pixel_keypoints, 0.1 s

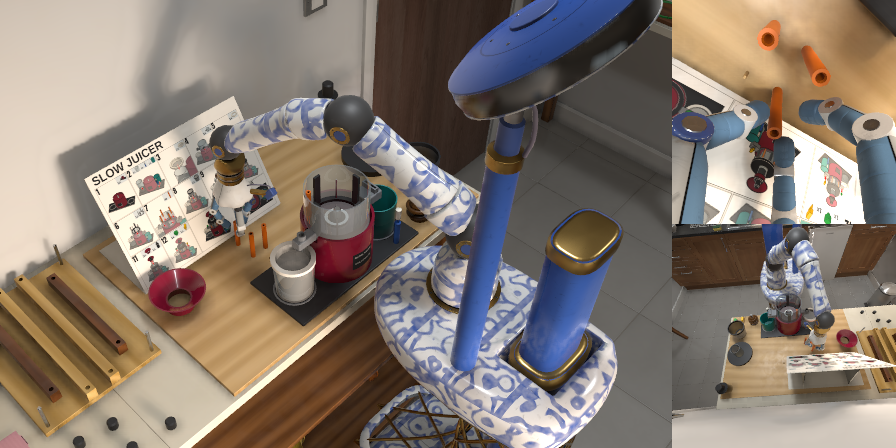R -235 1 1873, -1 70 72, -64 55 -54, 28, tips 0 -22 147, 19 11 147, -19 11 146. Base. Camera 1433, 0 -70 -72

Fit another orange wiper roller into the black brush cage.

R396444500406492499394506501t500506500i500501500m504498501
